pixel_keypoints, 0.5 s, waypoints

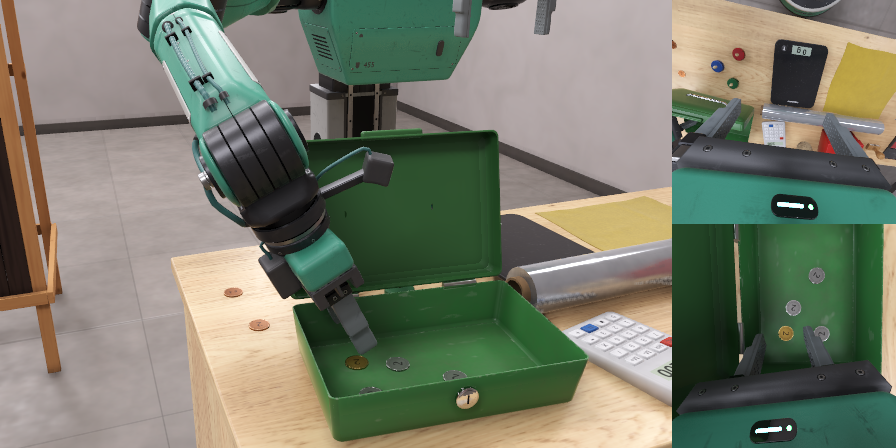R 15 100 643, 40 77 50, 38 36 -85, 51. L 212 -251 811, -1 93 37, 93 -13 34, 110. Camera 383, 1 -93 -37

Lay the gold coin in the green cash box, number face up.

R438370425476500455516561408 L675097500707202500621206500
